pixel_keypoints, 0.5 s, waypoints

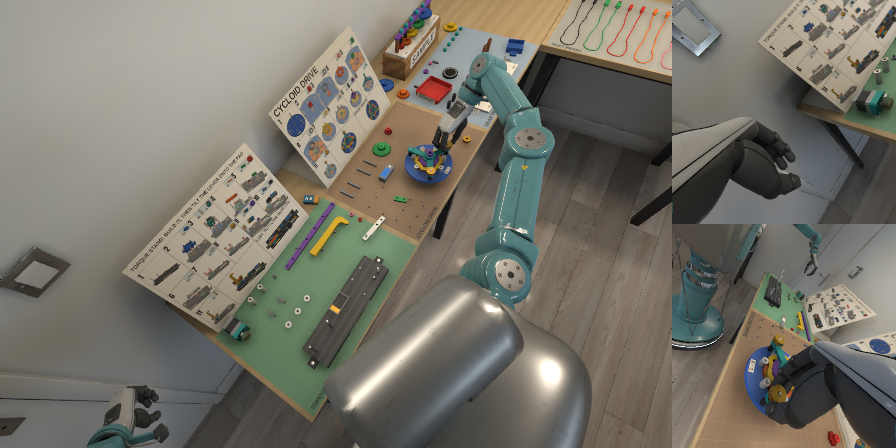R 334 -239 1024, 13 48 87, -85 51 -15, 21, tips 15 26 124, 24 62 125, 6 62 125. L -392 392 732, 13 47 87, 63 64 -45, 16, tips 15 -31 125, 24 -63 126, 7 -63 126. Base. Camera 916, -13 -47 -87

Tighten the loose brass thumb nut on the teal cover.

R618334501614380495606379506t501513498i499495498m500496497 L278771499t500501500i500500500m500500500 B500500500
